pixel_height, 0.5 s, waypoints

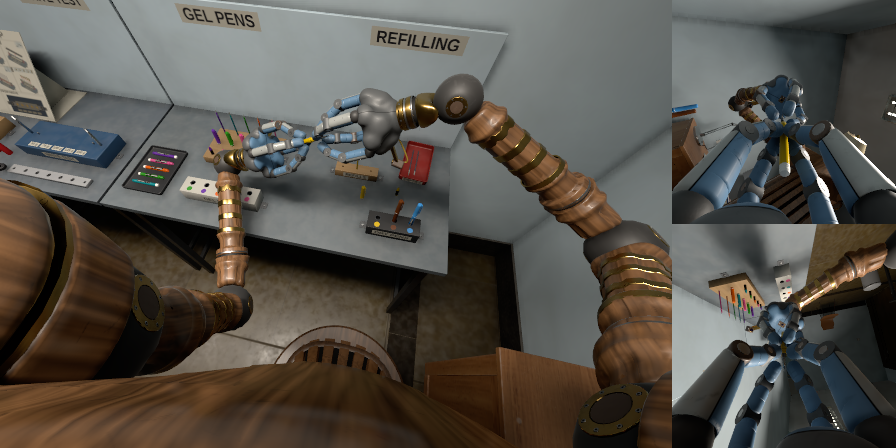R -28 448 476, -86 48 19, -51 -73 -45, 18, tips 0 -18 179, 18 0 179, 1 19 179, -19 0 179. L -85 479 489, 84 -50 -21, -20 -64 74, 7, tips 0 13 179, 14 0 179, 0 -14 179, -13 0 180. Camera 771, 0 88 48, 100 0 0

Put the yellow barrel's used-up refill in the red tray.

R322137320500500500482t500510500i491500500m499489499r508500500 L300142292500500500493t499494497i492500496m500506497r510501495
